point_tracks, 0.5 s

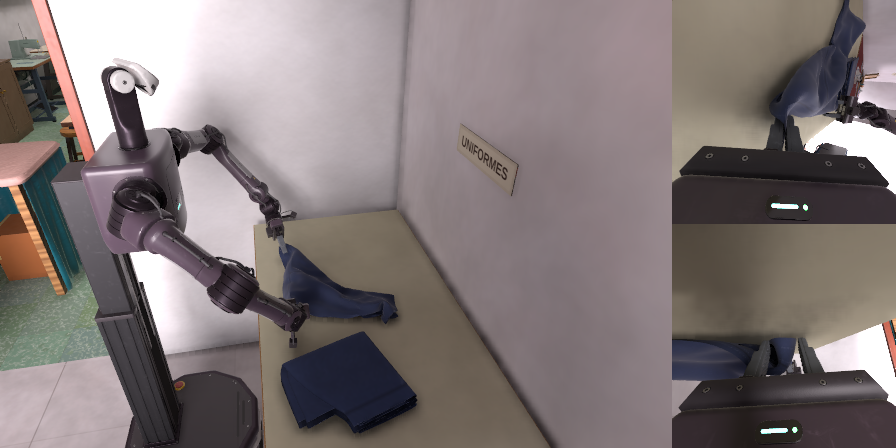R -156 294 1484, -14 8 99, -98 11 -15, 40. L -209 108 1749, 35 88 -33, 13 -39 -91, 3. Base. Camera 1033, -1 -86 -52
0: (291.2, 313.0, 1.366)
1: (298.4, 307.3, 1.489)
2: (281.0, 309.7, 1.480)
10: (274.5, 223.7, 1.788)
11: (283.5, 248.8, 1.738)
12: (283.4, 250.7, 1.759)
base: (0.000, 0.000, 0.000)

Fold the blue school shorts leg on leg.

0: (291.0, 310.6, 1.375)
1: (298.3, 305.1, 1.498)
2: (281.0, 307.5, 1.489)
10: (274.5, 223.7, 1.788)
11: (283.5, 248.9, 1.739)
12: (283.4, 250.6, 1.758)
